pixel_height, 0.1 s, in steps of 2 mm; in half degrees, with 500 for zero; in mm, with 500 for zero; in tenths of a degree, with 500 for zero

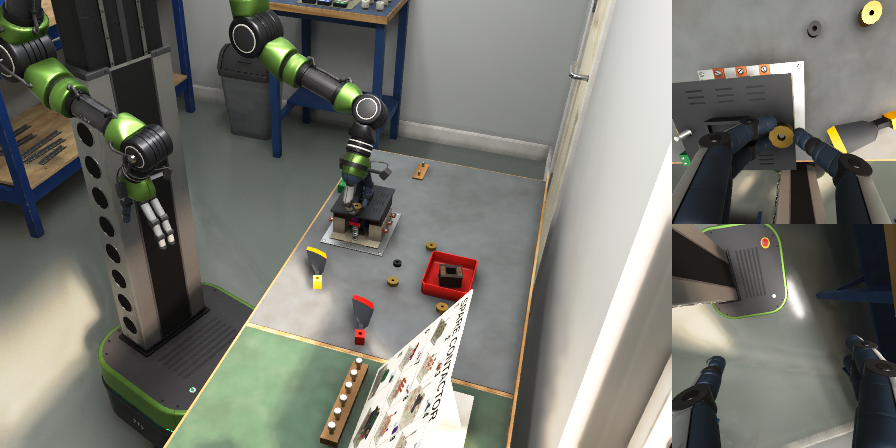R -409 844 1145, 3 100 -4, 77 -4 -64, 126, tips 0 -75 146, 12 74 147, -12 74 147. L 68 870 1288, 4 100 5, -48 7 -87, 17, tips 0 17 145, 12 -16 146, -12 -18 146. Base. Camera 1732, 1 58 81, 100 -2 0

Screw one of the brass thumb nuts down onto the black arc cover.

R145228444500500500500i500500500m500500500 L355205430499577502486t500485494i500511496m500514495 B500500500
